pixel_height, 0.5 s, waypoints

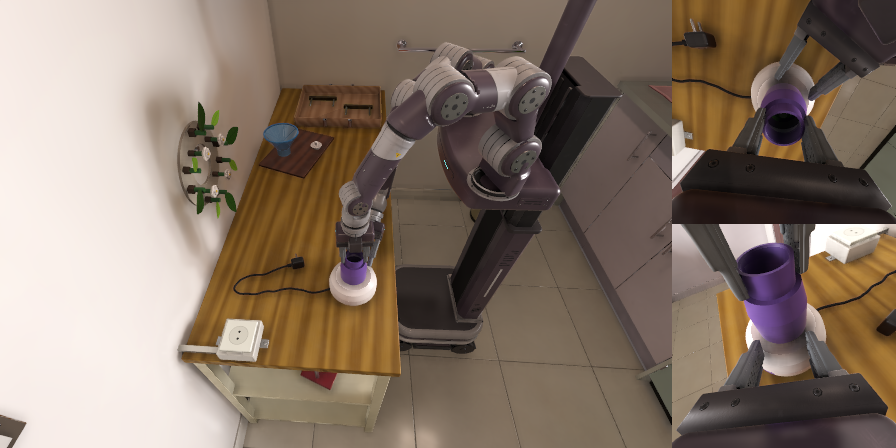R 57 823 588, -29 56 -77, -94 0 35, 60. L 39 746 543, 1 100 0, 100 -1 2, 50. Base. Camera 897, -1 75 66, 100 1 0

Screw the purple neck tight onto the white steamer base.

R358260067502500499501 L353256150502615500490
